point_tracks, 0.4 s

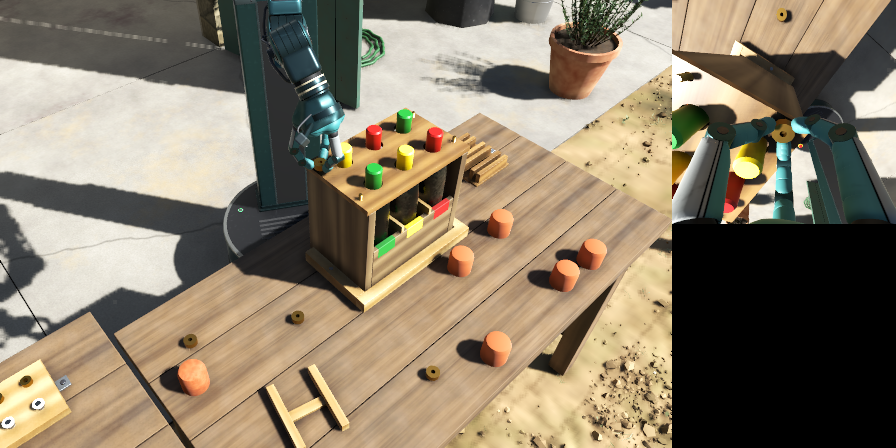R -33 -126 1159, 0 70 72, -68 -53 51, 22, tips 0 -20 151, 16 9 151, -16 9 151. Base. Camera 1037, 0 -70 -72
0: (317.2, 110.7, 1.073)
1: (325.7, 165.4, 1.148)
2: (311.9, 155.6, 1.170)
3: (0.000, -0.020, 0.151)
4: (0.016, 0.009, 0.151)
5: (-0.016, 0.009, 0.151)
base: (0.000, 0.000, 0.000)

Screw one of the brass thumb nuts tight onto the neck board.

0: (317.3, 110.6, 1.072)
1: (326.2, 165.9, 1.146)
2: (311.7, 155.3, 1.170)
3: (0.000, -0.021, 0.151)
4: (0.018, 0.010, 0.151)
5: (-0.017, 0.010, 0.152)
